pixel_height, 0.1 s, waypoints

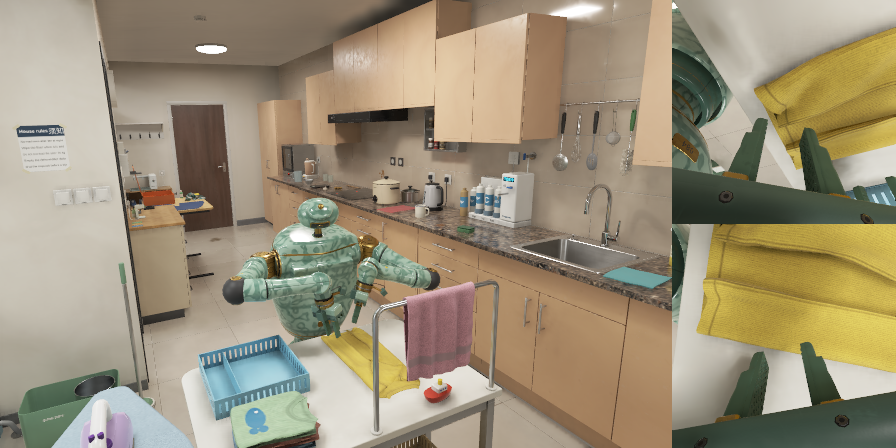R -34 749 1460, 19 98 9, 78 -10 -61, 33. L 52 758 1595, -30 95 -11, -8 -14 -99, 33. Base. Camera 824, -1 22 97, 100 3 0

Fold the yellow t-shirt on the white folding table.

R329331062509522498500 L355320058507473499501 B500500500
